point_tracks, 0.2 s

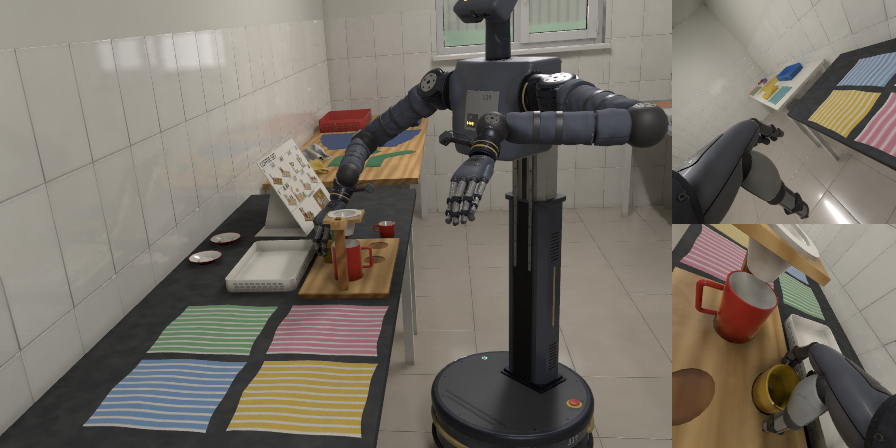R -6 68 1905, 8 95 31, -67 28 -68, 84, tips 14 -3 124, 24 96 126, 6 96 125, -10 40 66, -22 39 60. L 266 -15 1352, -6 99 10, 53 -5 84, 96, tips 15 12 123, 21 -104 125, 4 -106 126, -13 -106 122, -28 -104 102. Base. Camera 706, -8 -95 -31
0: (329.3, 207.4, 1.868)
1: (344.4, 240.7, 1.941)
2: (320.8, 251.3, 1.870)
3: (0.014, -0.003, 0.124)
4: (0.024, 0.096, 0.126)
5: (0.006, 0.096, 0.125)
6: (-0.010, 0.040, 0.066)
7: (-0.022, 0.039, 0.060)
10: (465.1, 159.2, 1.341)
11: (470.3, 215.0, 1.401)
12: (450.1, 217.2, 1.303)
13: (0.015, 0.012, 0.123)
14: (0.021, -0.104, 0.125)
15: (0.004, -0.106, 0.126)
16: (-0.013, -0.106, 0.122)
17: (-0.028, -0.104, 0.102)
base: (0.000, 0.000, 0.000)

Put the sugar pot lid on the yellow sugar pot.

0: (328.8, 199.2, 1.861)
1: (343.9, 232.9, 1.933)
2: (320.2, 243.3, 1.862)
3: (0.015, -0.003, 0.124)
4: (0.024, 0.096, 0.125)
5: (0.006, 0.097, 0.125)
7: (-0.021, 0.039, 0.059)
10: (465.1, 159.1, 1.341)
11: (470.3, 215.0, 1.401)
12: (450.2, 217.1, 1.303)
14: (0.021, -0.106, 0.125)
15: (0.004, -0.106, 0.125)
17: (-0.028, -0.105, 0.102)
base: (0.000, 0.000, 0.001)
